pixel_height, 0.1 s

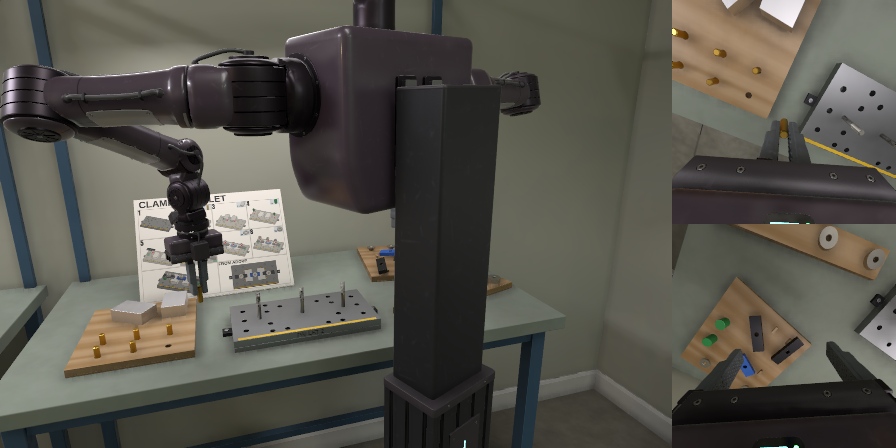R 194 335 1258, 0 100 0, -58 0 -81, 110. L -308 387 905, 0 100 0, 81 0 59, 11. Base. Camera 525, -1 27 96, 100 2 0

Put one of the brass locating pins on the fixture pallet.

R404218189 L222282138500501500489 B500500500
